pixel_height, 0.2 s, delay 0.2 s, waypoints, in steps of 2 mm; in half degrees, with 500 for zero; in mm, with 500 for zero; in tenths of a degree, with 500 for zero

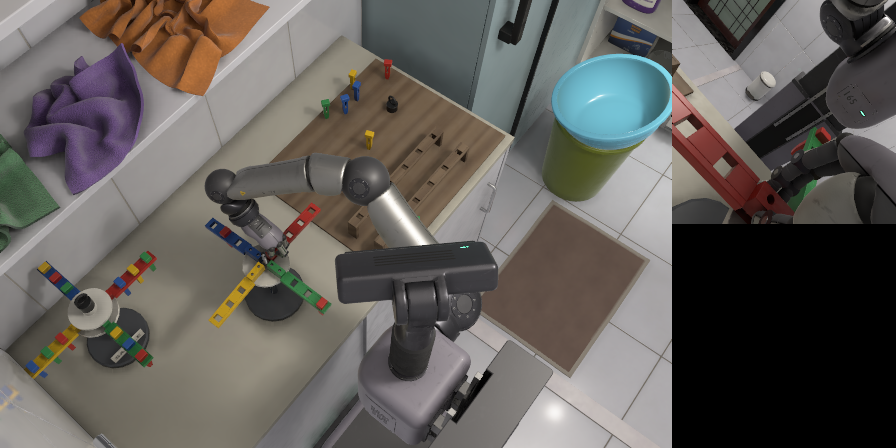R -180 1308 647, 3 100 1, 77 -2 -64, 10, tips 13 26 104, 20 49 105, 7 49 105, -8 36 47. Base. Camera 2282, -3 88 47, 100 4 0

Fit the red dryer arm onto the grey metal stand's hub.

R275248483501499500490t502513495i500495498m499492496r500499500 B500500500
